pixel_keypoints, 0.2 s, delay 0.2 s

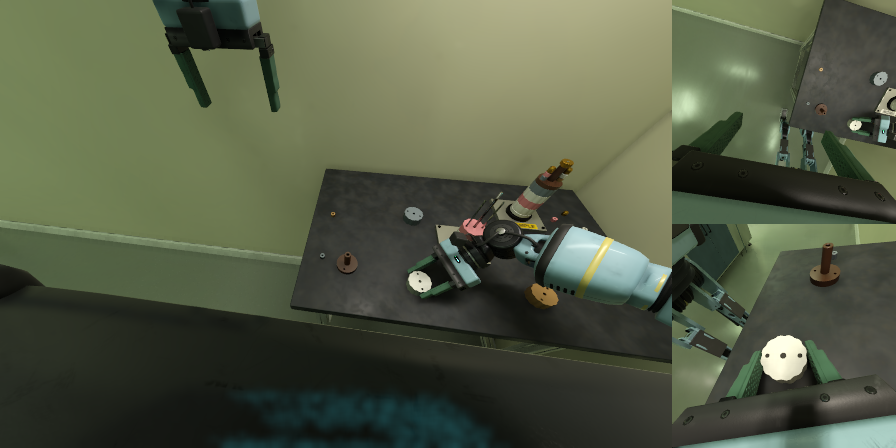R 210 148 566, -76 54 36, -26 -76 60, 58. L -158 -202 364, 0 62 79, 99 10 -8, 110. Base. Camera 556, 0 -62 -79

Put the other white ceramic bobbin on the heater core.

R628550494588603501575567489 L368158500 B500500500
